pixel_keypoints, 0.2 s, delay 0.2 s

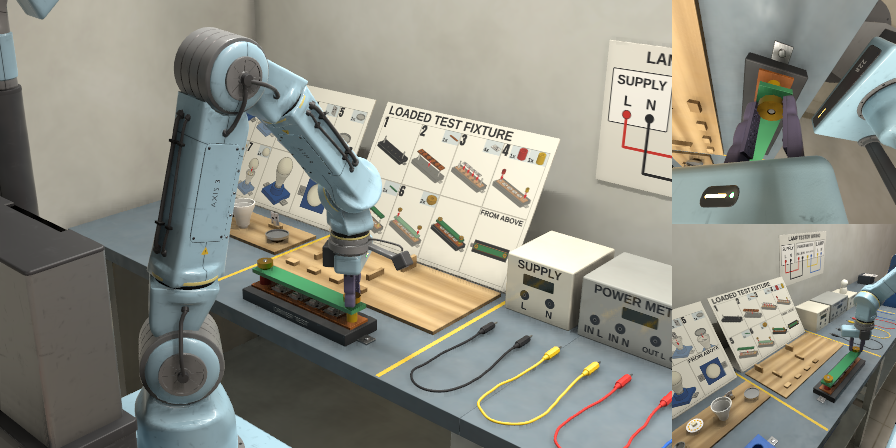R 24 122 1484, 1 93 37, -24 36 -90, 27. Camera 736, -1 -93 -37

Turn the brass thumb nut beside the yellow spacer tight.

R507506505517602496498610513
